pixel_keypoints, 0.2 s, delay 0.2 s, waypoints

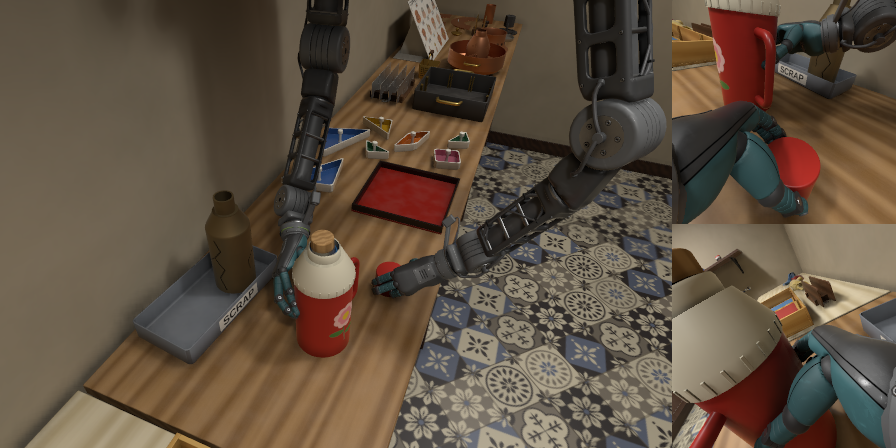R -42 144 927, 61 78 -17, -71 43 -56, 96, tips 15 -14 122, 21 102 125, 5 100 126, -12 96 122. L 123 128 1075, -39 27 88, 82 -33 46, 65, tips 15 -1 125, 23 -80 126, 7 -82 125, -10 -40 66. Base. Camera 802, 3 -78 -63

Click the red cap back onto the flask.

R443537499496586497458628502t500547501i499466503m500479499r500494501 L579565497562572494541588502t504450490i498525494m499525493r500500495 B500500500
